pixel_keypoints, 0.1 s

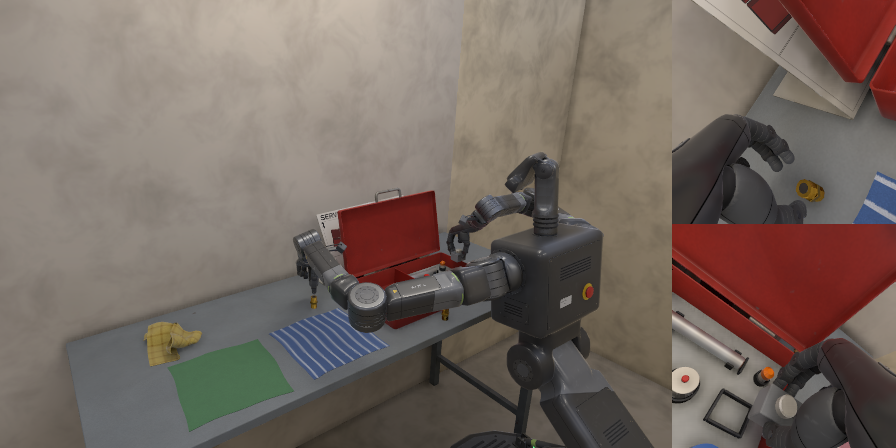R 445 105 1661, 1 94 34, -54 -28 79, 29, tips 15 24 124, 24 68 126, 7 68 125, -10 42 56, -22 42 51. L -73 205 1504, 1 94 33, 7 33 -94, 38, tips 15 -20 124, 24 -73 125, 6 -73 125, -10 -41 66, -21 -39 60. Base. Camera 782, -1 -94 -34

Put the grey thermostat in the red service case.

R619508498620557501613552494t502518495i500491498m500491497r500500500l500500500 L476541500477598497477584503t500500500i500500500m500500500r500500500l501500499 B500500500
